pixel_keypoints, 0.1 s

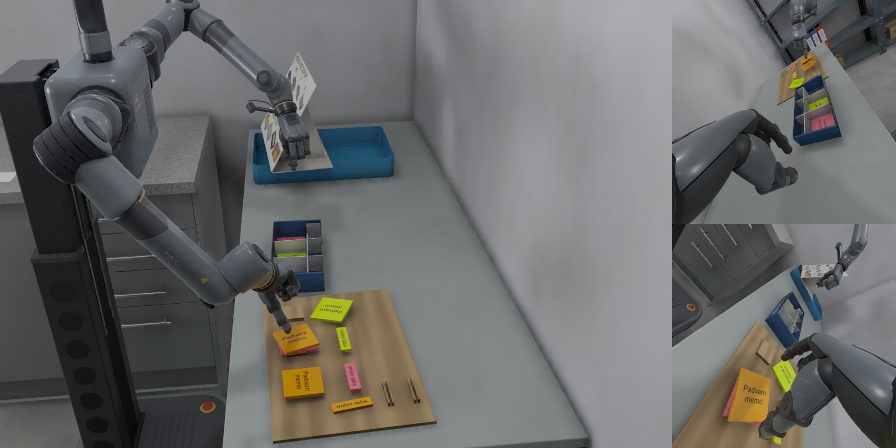R -100 176 1379, 39 78 49, -1 -53 85, 61, tips 16 -7 123, 28 99 125, 6 44 75, -13 40 66. L -119 -171 1880, 7 91 41, -46 -33 82, 10, tips 17 -28 124, 25 -65 125, 6 -44 75, -13 -40 67. Base. Camera 909, -3 -88 -47

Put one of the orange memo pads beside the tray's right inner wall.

R419587470450669472451632469t500500500i500500500m500500500r500500499 L453346500454405502460411498t500500500i500500500m500500501r500499500
